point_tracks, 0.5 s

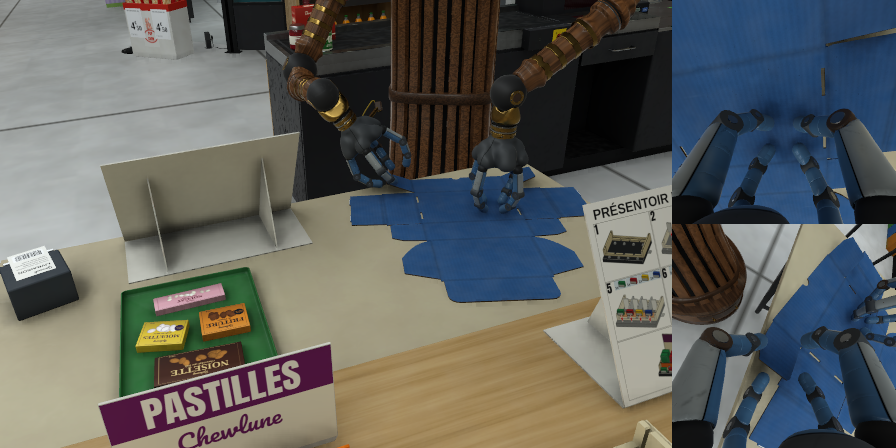R 149 -141 1638, 65 66 37, 0 49 -87, 72, tips 0 -45 179, 46 0 179, 0 46 179, -46 0 179. L 397 -55 1522, 1 87 49, 81 -29 51, 45, tips 0 32 178, 33 0 179, 0 -33 179, -31 1 178. Base. Camera 735, -5 -87 -49
0: (362.0, 139.3, 1.593)
1: (388.7, 164.0, 1.678)
2: (391.3, 178.1, 1.598)
3: (0.000, -0.045, 0.179)
4: (0.046, 0.000, 0.179)
5: (0.000, 0.046, 0.179)
6: (-0.046, 0.000, 0.179)
10: (498.5, 157.3, 1.463)
11: (501.0, 197.9, 1.539)
12: (483.7, 204.9, 1.505)
13: (0.000, 0.032, 0.178)
14: (0.033, 0.000, 0.179)
15: (0.000, -0.033, 0.179)
16: (-0.031, 0.001, 0.178)
base: (0.000, 0.000, 0.000)

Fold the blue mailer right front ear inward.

0: (381.4, 128.5, 1.579)
1: (407.9, 155.1, 1.655)
2: (410.8, 166.2, 1.590)
3: (0.000, -0.035, 0.179)
4: (0.036, 0.000, 0.179)
5: (0.000, 0.036, 0.179)
6: (-0.041, 0.000, 0.179)
10: (500.0, 160.9, 1.471)
11: (503.9, 200.1, 1.552)
12: (482.2, 208.9, 1.509)
13: (0.000, 0.050, 0.184)
16: (-0.045, 0.000, 0.183)
